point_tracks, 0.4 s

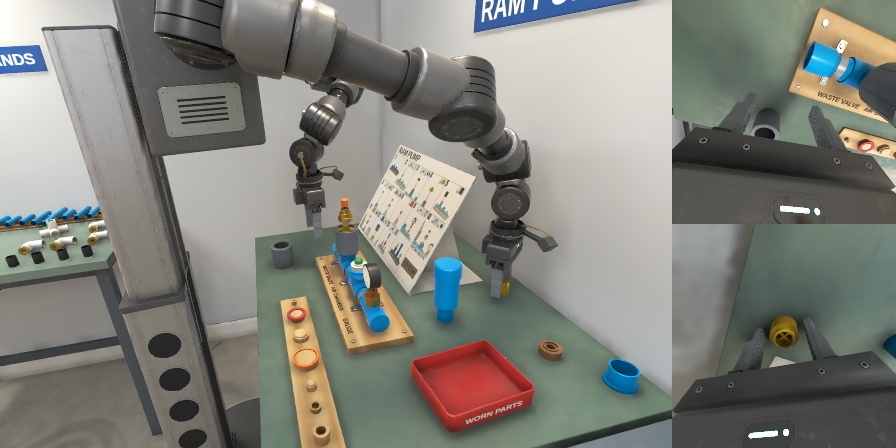R 374 140 841, 6 92 38, -62 33 -71, 53. L -60 10 1005, 6 92 38, 30 35 -89, 74. Base. Camera 491, -6 -92 -38
0: (505.5, 236.5, 0.795)
1: (504.4, 277.4, 0.866)
2: (494.6, 291.9, 0.815)
10: (309.2, 184.2, 0.959)
11: (317.5, 233.2, 0.963)
12: (308.9, 220.8, 1.047)
base: (0.000, 0.000, 0.000)

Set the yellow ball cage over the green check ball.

0: (505.5, 236.4, 0.795)
1: (503.1, 279.4, 0.859)
2: (496.1, 289.7, 0.822)
